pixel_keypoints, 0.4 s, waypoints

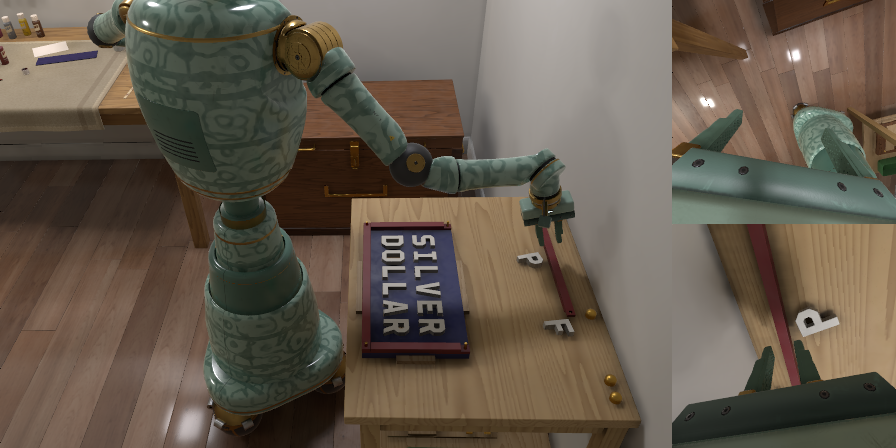R 506 34 1449, 29 73 62, -96 19 22, 29. L -394 -412 2005, 5 76 65, 84 32 -43, 110. Base. Camera 1055, -5 -76 -65

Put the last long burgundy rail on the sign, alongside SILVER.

R709471508724523507703529508 L373261500
